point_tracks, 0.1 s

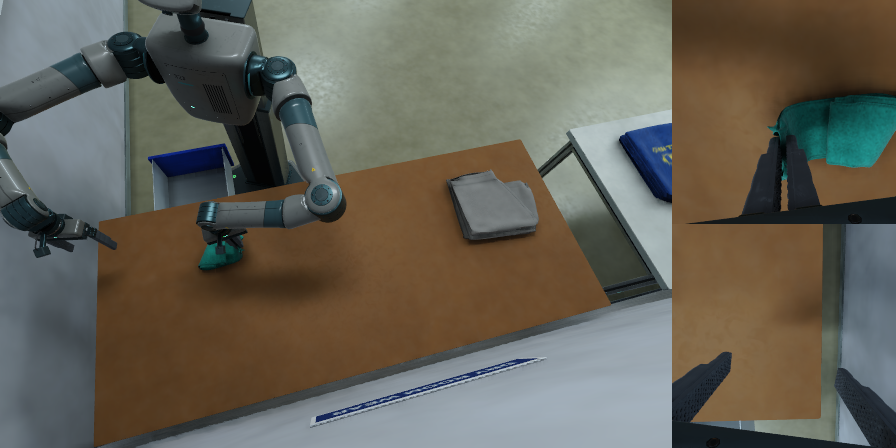R -789 72 1080, -3 38 92, -100 5 -6, 124. L -351 72 1201, 3 37 93, -95 31 -9, 7. Base. Camera 2034, 4 -39 -92
0: (64.2, 231.9, 0.969)
1: (113.7, 244.1, 1.084)
2: (67.4, 246.4, 1.076)
10: (226.2, 231.6, 1.089)
11: (233.7, 244.3, 1.200)
12: (241.0, 242.0, 1.202)
base: (0.000, 0.000, 0.000)

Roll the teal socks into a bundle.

0: (64.1, 232.0, 0.969)
1: (113.7, 244.2, 1.084)
2: (67.4, 246.5, 1.076)
10: (224.9, 231.9, 1.087)
11: (232.9, 244.5, 1.198)
12: (240.1, 242.1, 1.200)
